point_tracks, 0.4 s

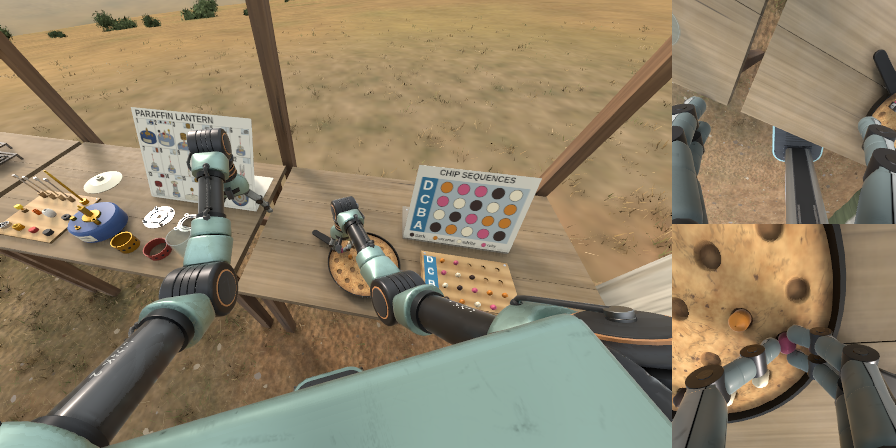R 25 97 878, 0 61 79, -98 -15 11, 5, tips 0 -12 144, 12 11 146, -12 10 146. L -282 -34 689, 0 61 79, 97 -19 14, 126, tips 0 75 145, 12 -74 147, -12 -74 147. Base. Camera 793, 0 -61 -79
0: (342.1, 229.7, 0.783)
1: (344.4, 248.1, 0.877)
2: (338.2, 247.2, 0.879)
3: (0.000, -0.012, 0.144)
4: (0.012, 0.011, 0.146)
5: (-0.012, 0.010, 0.146)
10: (228.7, 182.7, 0.594)
11: (267.4, 207.9, 0.700)
12: (218.5, 216.4, 0.679)
13: (0.000, 0.075, 0.145)
14: (0.012, -0.074, 0.147)
15: (-0.012, -0.074, 0.147)
base: (0.000, 0.000, 0.000)

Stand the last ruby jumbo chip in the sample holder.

0: (342.2, 228.5, 0.776)
1: (343.9, 247.0, 0.870)
2: (338.9, 246.2, 0.872)
3: (0.000, -0.004, 0.141)
4: (0.012, 0.005, 0.143)
5: (-0.012, 0.004, 0.144)
10: (228.8, 182.6, 0.595)
11: (267.5, 207.9, 0.700)
12: (218.6, 216.4, 0.679)
